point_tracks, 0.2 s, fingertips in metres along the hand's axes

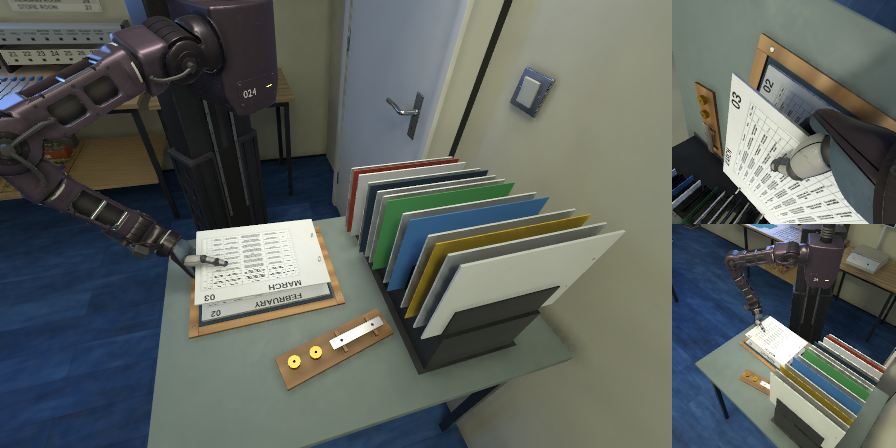R -264 99 722, 100 1 2, -2 85 53, 1, tips 12 33 105, 16 47 106, 4 45 105, -11 41 102, -23 42 92. Base. Camera 660, 6 -72 -70
0: (170.2, 265.0, 0.719)
1: (221.3, 262.0, 0.716)
2: (222.8, 268.9, 0.727)
3 thumb: (0.012, 0.033, 0.105)
4 index: (0.016, 0.047, 0.106)
5 middle: (0.004, 0.045, 0.105)
6 ring: (-0.011, 0.041, 0.102)
7 little: (-0.023, 0.042, 0.092)
base: (0.000, 0.000, 0.000)

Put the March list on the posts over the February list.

0: (163.5, 266.6, 0.718)
1: (215.9, 266.3, 0.721)
2: (216.9, 274.0, 0.735)
3 thumb: (0.012, 0.030, 0.105)
4 index: (0.016, 0.050, 0.106)
5 middle: (0.004, 0.048, 0.105)
6 ring: (-0.010, 0.044, 0.102)
7 little: (-0.024, 0.045, 0.092)
